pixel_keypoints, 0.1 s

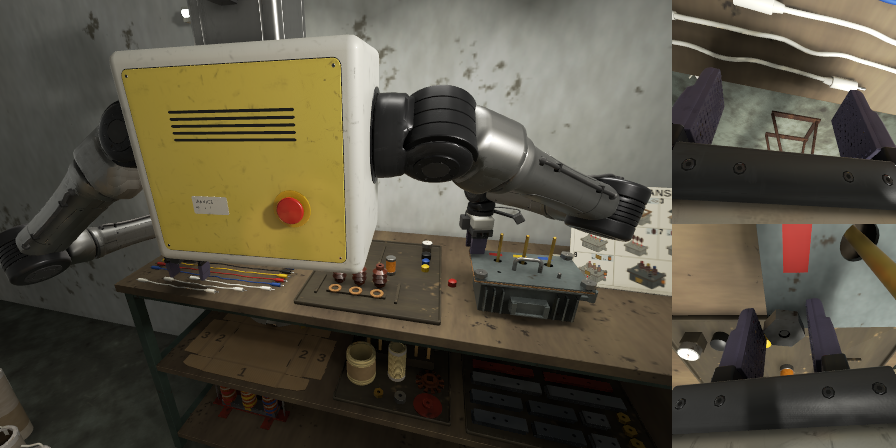R 401 63 972, 4 92 38, -10 39 -92, 37. L -443 147 1022, 4 92 38, 97 5 -22, 94. Base. Camera 573, -4 -92 -38

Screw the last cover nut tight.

R642473500630526498645537502 L346517500 B500500500
